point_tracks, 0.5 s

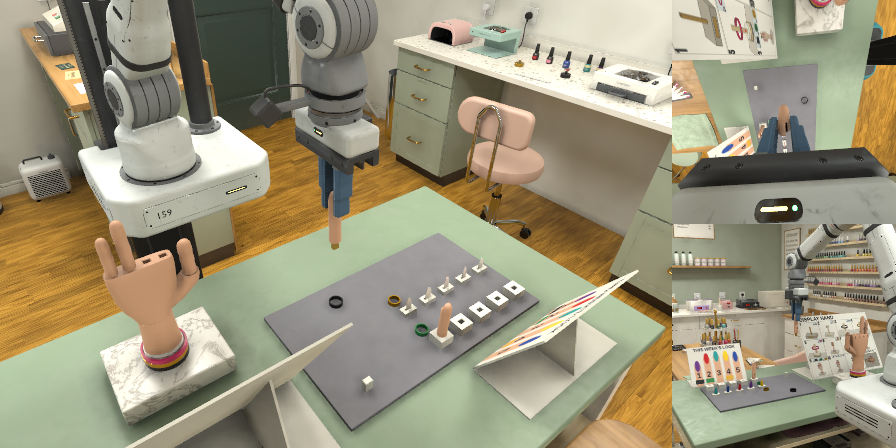R -1 -29 608, 0 81 58, -58 -47 66, 17. Base. Camera 1478, 0 -81 -58
0: (334.3, 115.1, 0.537)
1: (342.6, 207.6, 0.595)
2: (326.4, 195.3, 0.620)
base: (0.000, 0.000, 0.000)

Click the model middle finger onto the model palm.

0: (227.1, 91.2, 0.503)
1: (243.4, 189.1, 0.566)
2: (236.2, 182.3, 0.579)
